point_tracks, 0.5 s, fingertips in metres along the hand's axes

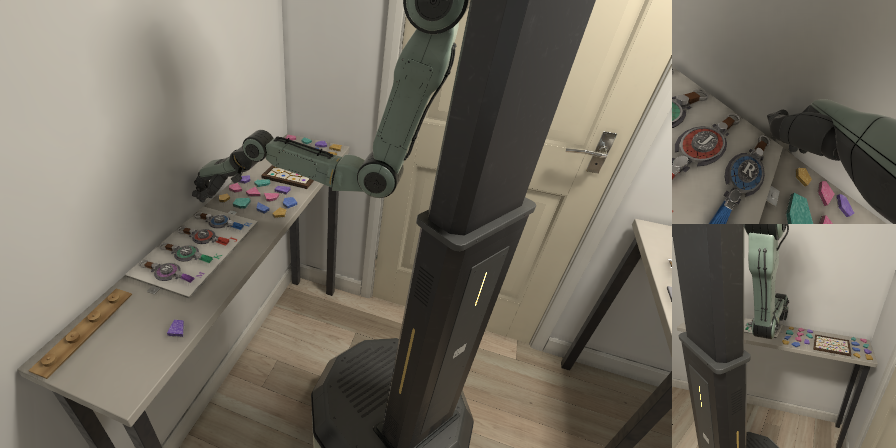R -372 -72 1283, -19 75 63, -93 -35 14, 0, tips 60 94 105, 22 96 154, 6 79 138, -17 91 141. Base. Camera 787, 3 -80 -60
0: (213.7, 166.8, 1.207)
1: (216.4, 200.7, 1.282)
2: (210.6, 198.4, 1.284)
3 thumb: (0.060, 0.094, 0.105)
4 index: (0.022, 0.096, 0.154)
5 middle: (0.006, 0.079, 0.138)
6 ring: (-0.017, 0.091, 0.141)
base: (0.000, 0.000, 0.000)

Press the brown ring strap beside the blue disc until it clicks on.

0: (213.9, 167.0, 1.206)
1: (216.4, 200.8, 1.280)
2: (210.5, 198.6, 1.283)
3 thumb: (0.028, 0.054, 0.097)
4 index: (0.023, 0.059, 0.150)
5 middle: (0.008, 0.052, 0.090)
6 ring: (-0.013, 0.048, 0.080)
